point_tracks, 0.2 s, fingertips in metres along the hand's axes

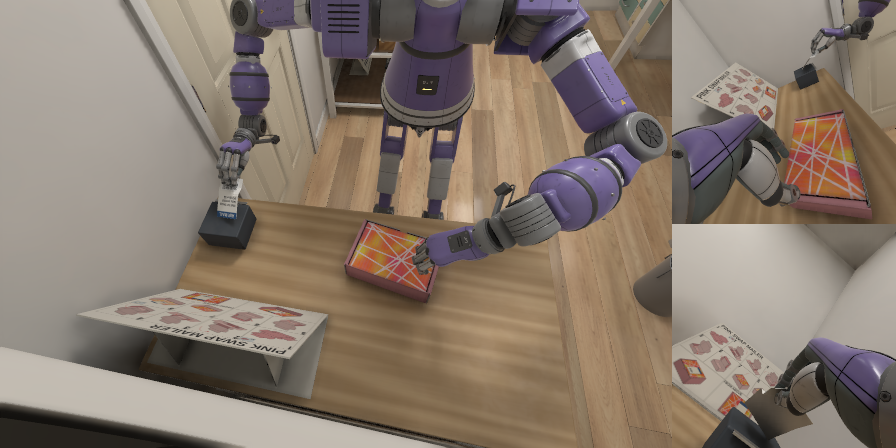R -284 -116 915, -16 99 -3, -10 -5 -99, 0, tips 15 42 123, 21 52 125, 4 51 125, -12 47 121. L 218 74 723, 4 43 90, 100 -10 1, 40, tips 15 -19 125, 21 -74 125, 4 -74 125, -13 -75 122. Base. Camera 828, -10 -53 -84
0: (239.3, 138.3, 0.919)
1: (233.5, 181.5, 0.925)
2: (230.6, 180.2, 0.905)
3 thumb: (0.015, 0.042, 0.123)
4 index: (0.021, 0.052, 0.125)
5 middle: (0.004, 0.051, 0.125)
6 ring: (-0.012, 0.047, 0.121)
10: (449.9, 235.0, 0.615)
11: (448.5, 255.4, 0.724)
12: (421.1, 258.2, 0.723)
13 thumb: (0.015, -0.019, 0.125)
14 index: (0.021, -0.074, 0.125)
15 middle: (0.004, -0.074, 0.125)
16 ring: (-0.013, -0.075, 0.122)
base: (0.000, 0.000, 0.000)

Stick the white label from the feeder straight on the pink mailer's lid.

0: (253.5, 139.8, 0.898)
1: (246.6, 183.7, 0.904)
2: (243.8, 182.4, 0.884)
3 thumb: (0.017, 0.049, 0.121)
4 index: (0.021, 0.048, 0.123)
5 middle: (0.005, 0.048, 0.123)
10: (450.0, 235.0, 0.615)
11: (448.5, 255.4, 0.724)
12: (421.3, 258.1, 0.723)
14 index: (0.021, -0.073, 0.125)
